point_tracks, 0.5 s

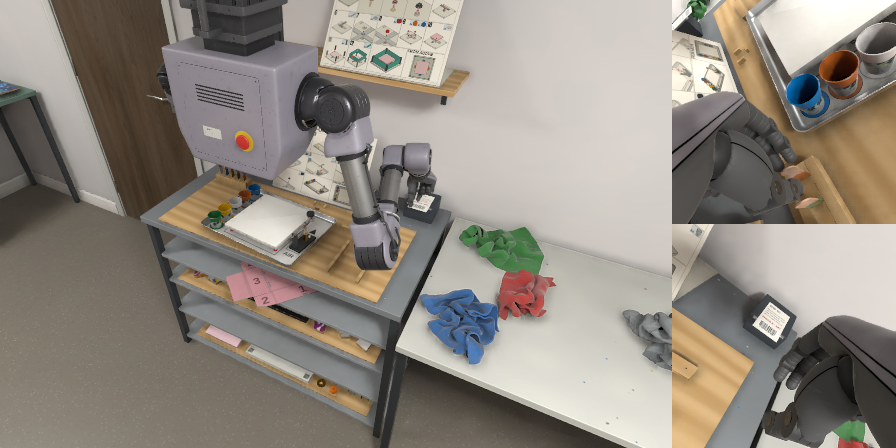R 250 -79 1361, -6 83 55, 45 -47 76, 31, tips 15 24 124, 22 69 125, 5 70 125, -11 40 66, -27 38 59. L -398 -235 1798, -21 71 67, -87 -45 21, 16, tips 15 -31 125, 22 -63 126, 5 -62 126, -11 -40 66, -27 -38 60. Base. Camera 1019, 2 -79 -61
0: (418.8, 165.0, 1.295)
1: (409.9, 202.1, 1.341)
2: (414.8, 195.4, 1.380)
3: (0.015, 0.024, 0.124)
4: (0.022, 0.069, 0.125)
5: (0.005, 0.070, 0.125)
6: (-0.011, 0.040, 0.066)
7: (-0.027, 0.038, 0.059)
10: (243.7, 144.5, 1.718)
11: (238.5, 166.3, 1.802)
12: (245.5, 169.8, 1.795)
13: (0.015, -0.031, 0.125)
14: (0.022, -0.063, 0.126)
15: (0.005, -0.062, 0.126)
16: (-0.011, -0.040, 0.066)
17: (-0.027, -0.038, 0.060)
base: (0.000, 0.000, 0.000)

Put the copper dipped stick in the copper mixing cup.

0: (418.8, 165.0, 1.295)
1: (409.9, 202.1, 1.341)
2: (414.9, 195.4, 1.380)
3: (0.015, 0.023, 0.125)
4: (0.022, 0.070, 0.125)
5: (0.005, 0.071, 0.125)
7: (-0.028, 0.038, 0.059)
10: (243.8, 145.1, 1.719)
11: (239.8, 167.4, 1.802)
12: (244.4, 169.8, 1.797)
13: (0.015, -0.037, 0.125)
14: (0.021, -0.057, 0.126)
15: (0.005, -0.056, 0.126)
